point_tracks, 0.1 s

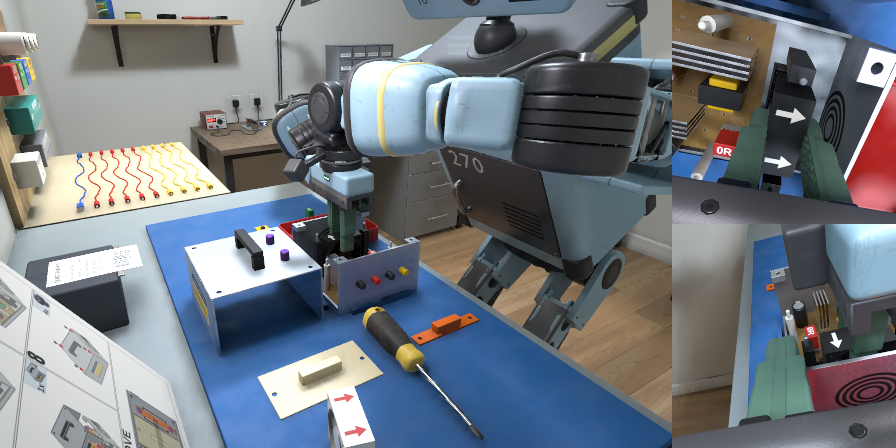R 45 -37 724, 45 65 -61, -88 19 -44, 0. L 9 25 687, 1 92 40, -49 -34 80, 24. Base. Camera 365, -1 -92 -40
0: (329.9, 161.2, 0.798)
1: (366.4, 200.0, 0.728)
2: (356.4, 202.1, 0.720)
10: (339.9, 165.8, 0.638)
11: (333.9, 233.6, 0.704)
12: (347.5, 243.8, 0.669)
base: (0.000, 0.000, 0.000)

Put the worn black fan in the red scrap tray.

0: (329.8, 164.0, 0.799)
1: (366.3, 204.1, 0.732)
2: (356.3, 206.3, 0.723)
10: (339.3, 161.3, 0.635)
11: (336.8, 232.4, 0.692)
12: (343.0, 237.0, 0.676)
